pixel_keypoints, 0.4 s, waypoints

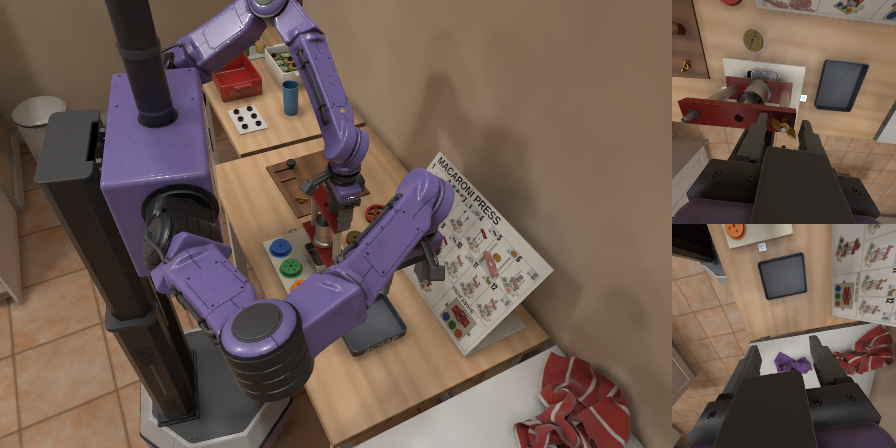R 122 101 888, -6 67 74, 90 -29 33, 70. L 8 -17 1101, -6 67 74, 36 71 -61, 46. Base. Camera 1825, 5 -67 -74

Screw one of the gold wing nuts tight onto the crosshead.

R576517500 L506429501516494512489481489 B500500500
